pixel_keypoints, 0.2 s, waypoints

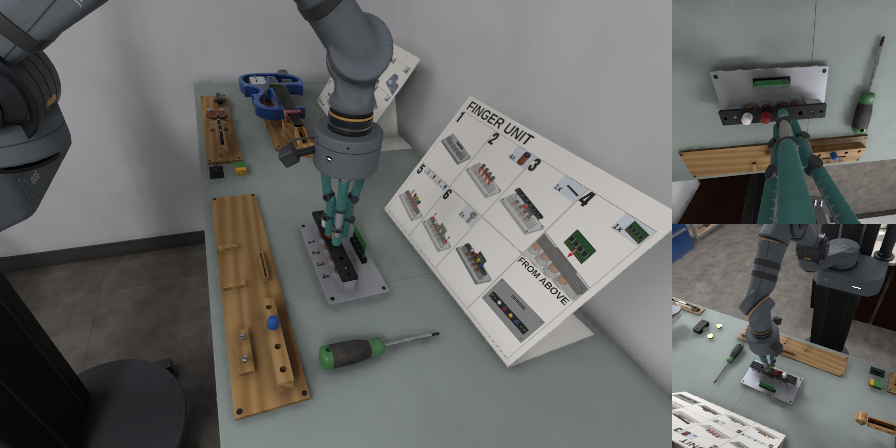R 2 15 633, -9 78 62, 85 39 -36, 15. Base. Camera 493, 8 -78 -62

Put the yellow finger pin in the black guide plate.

R506436514493515511506524515 B500500500
